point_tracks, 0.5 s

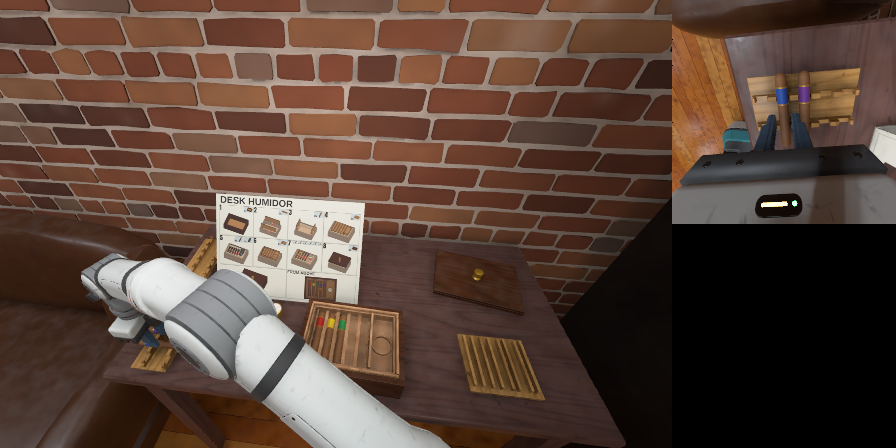R -433 273 686, 0 77 63, 12 -63 77, 22. Base. Camera 707, 0 -77 -64
0: (134.2, 306.7, 0.610)
1: (151.2, 343.9, 0.670)
2: (161.5, 327.9, 0.702)
base: (0.000, 0.000, 0.000)

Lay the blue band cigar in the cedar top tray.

0: (140.2, 313.9, 0.626)
1: (156.3, 349.6, 0.686)
2: (166.1, 333.7, 0.718)
base: (0.000, 0.000, -0.001)
